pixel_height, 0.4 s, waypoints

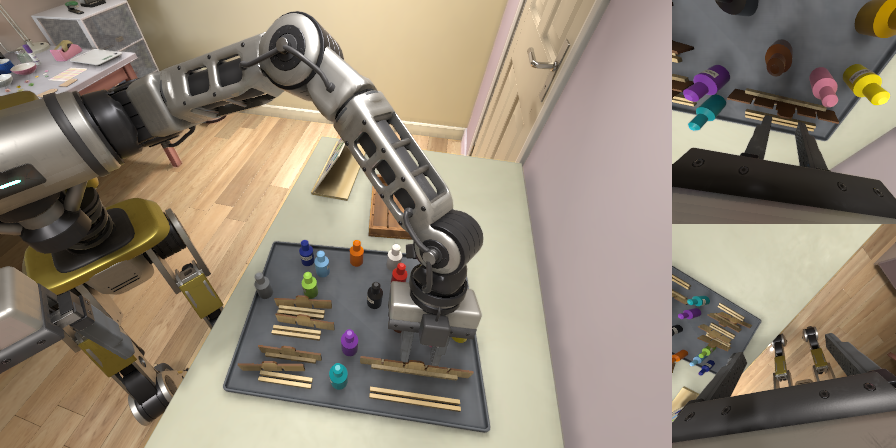R -268 293 69, 0 100 0, -79 0 -62, 110. L 109 485 157, -5 96 -29, 99 0 -14, 34. Base. Camera 560, -3 75 66, 100 4 0

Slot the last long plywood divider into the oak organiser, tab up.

R049387267 L416358048500500500500 B500500500
